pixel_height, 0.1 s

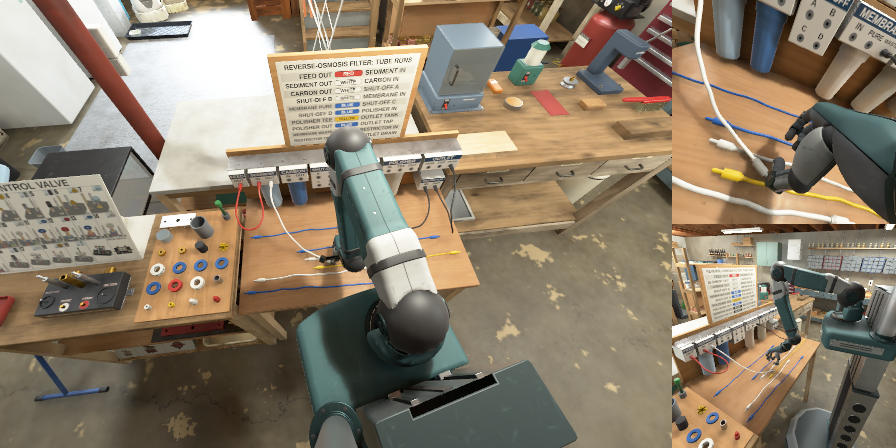R -13 923 436, -32 95 0, 10 4 99, 19, tips 17 23 106, 17 71 107, 6 43 74. Base. Head -18 58. Camera 980, 0 85 53, 100 0 0

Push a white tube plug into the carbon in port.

R335255043504498497501t500500500i500501500m500500500 B500500500
